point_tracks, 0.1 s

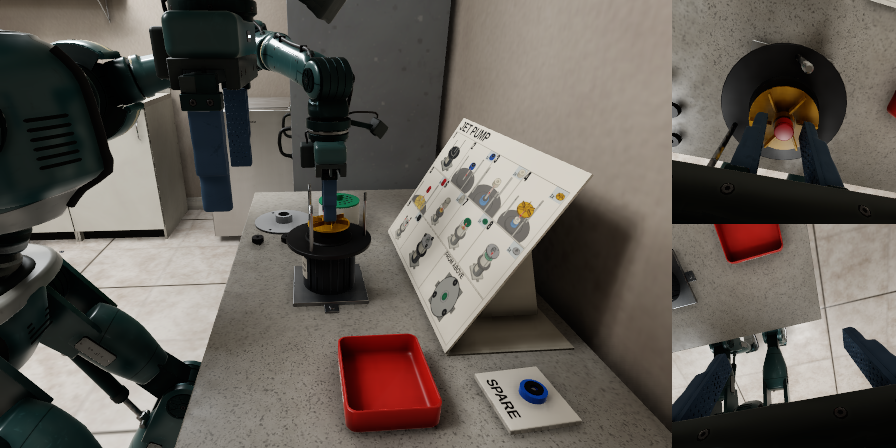R -91 -46 356, 0 91 41, 7 41 -91, 110. L -12 -25 696, 0 92 40, 8 40 -91, 33. Base. Camera 404, 0 -92 -40
0: (213.4, 15.5, 0.308)
1: (240.5, 151.7, 0.416)
2: (214.7, 196.2, 0.297)
10: (327.5, 137.5, 0.648)
11: (329.2, 214.2, 0.672)
12: (327.2, 202.9, 0.720)
base: (0.000, 0.000, 0.000)

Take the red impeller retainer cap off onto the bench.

0: (213.5, 15.8, 0.308)
1: (240.5, 151.8, 0.416)
2: (214.7, 196.4, 0.297)
10: (328.0, 137.4, 0.648)
11: (329.1, 210.4, 0.687)
12: (328.3, 206.1, 0.705)
